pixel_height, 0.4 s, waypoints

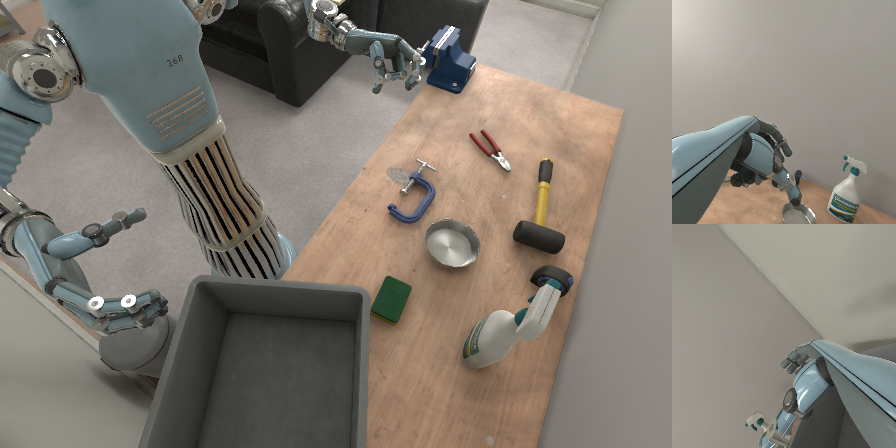R -249 376 177, 90 10 43, 43 -4 -90, 108, tips 16 23 126, 25 155 127, 7 155 127, -11 156 122, -28 156 103. L 131 483 653, 7 52 -85, -98 21 4, 54, tips 16 -47 128, 26 -118 127, 6 -118 127, -9 -63 72, -21 -61 63. Camera 867, -1 86 51, 100 1 0

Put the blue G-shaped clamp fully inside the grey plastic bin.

R140254493500500500500 L397106319527504480488t500495500i500503500m500503500r500500499l501500500
